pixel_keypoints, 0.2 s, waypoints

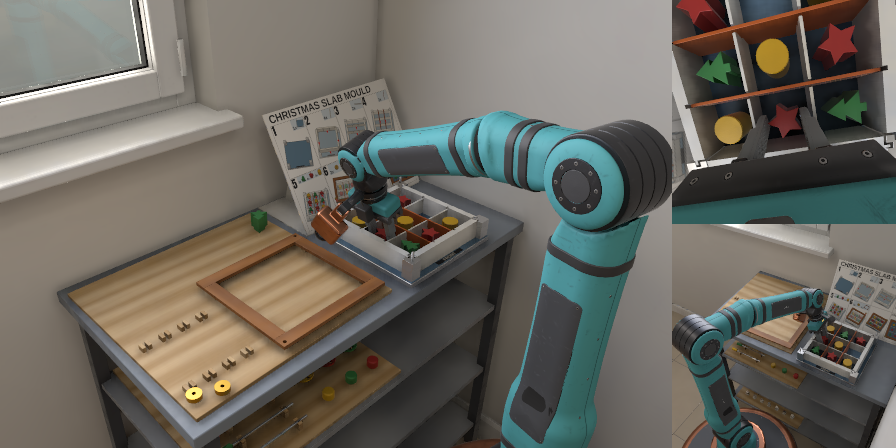R 104 21 1351, 22 70 68, 72 36 -60, 43. Camera 753, 1 -86 -51

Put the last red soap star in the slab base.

R537454499534505500555520500
